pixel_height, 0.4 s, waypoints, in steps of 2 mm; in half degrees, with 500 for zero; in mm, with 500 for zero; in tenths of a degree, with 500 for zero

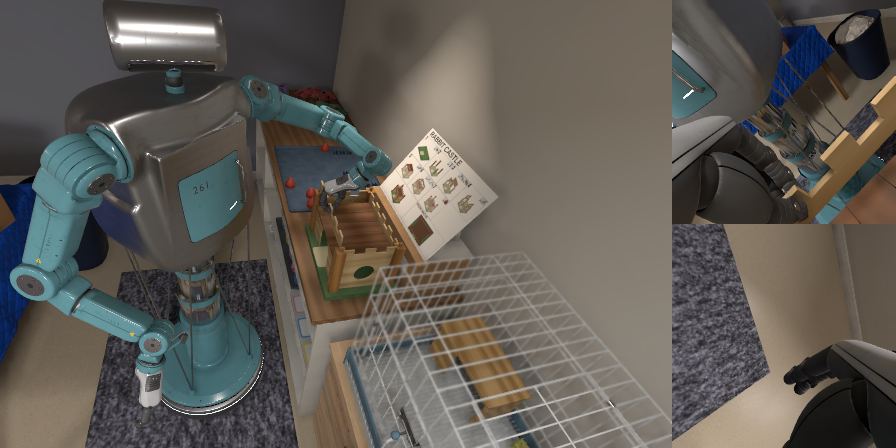R -371 1042 410, -55 83 10, 37 35 -86, 96, tips 15 -12 123, 21 106 124, 4 106 125. L 93 717 911, -3 100 2, 99 3 14, 0, tips 16 -40 124, 21 -56 125, 4 -54 125. Base. Camera 1774, 10 65 75, 99 -15 0

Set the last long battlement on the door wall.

R139396366t500500500m500500500 L330208526499501500499t503481493i500512496m501506497 B500500500
